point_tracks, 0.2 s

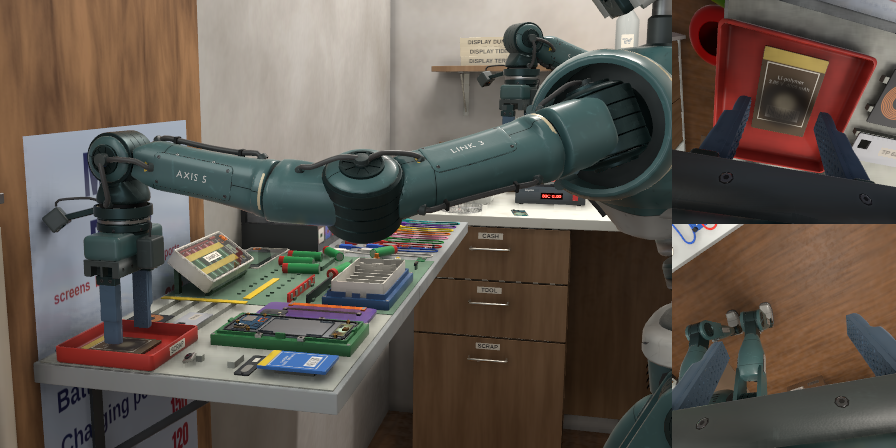R 361 -154 1633, -1 98 17, 52 -15 84, 110. L -257 125 1018, 0 99 17, 27 -16 95, 60. Base. Camera 1230, -1 -99 -17
0: (520.0, 84.2, 1.612)
1: (506.2, 147.8, 1.578)
2: (527.7, 143.4, 1.688)
10: (123.5, 228.9, 0.998)
11: (143.4, 315.8, 1.056)
12: (110.3, 333.8, 0.980)
base: (0.000, 0.000, 0.000)

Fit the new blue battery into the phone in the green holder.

0: (520.1, 84.2, 1.612)
1: (506.3, 147.8, 1.578)
2: (527.8, 143.4, 1.688)
10: (139.6, 216.4, 0.987)
11: (158.9, 304.9, 1.045)
12: (126.7, 322.3, 0.969)
